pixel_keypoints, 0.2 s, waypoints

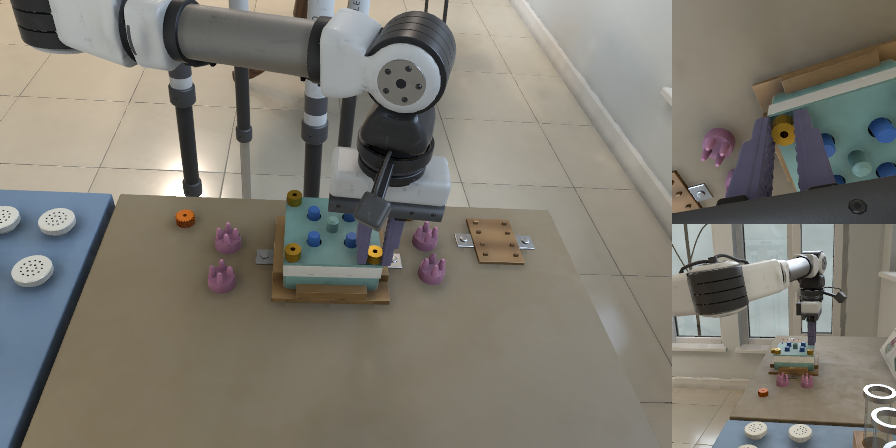R 43 30 584, -8 72 69, -100 -9 -1, 16. Base. Camera 489, 8 -72 -69

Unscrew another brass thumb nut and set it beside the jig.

R552411502549534511525546492 B500500500
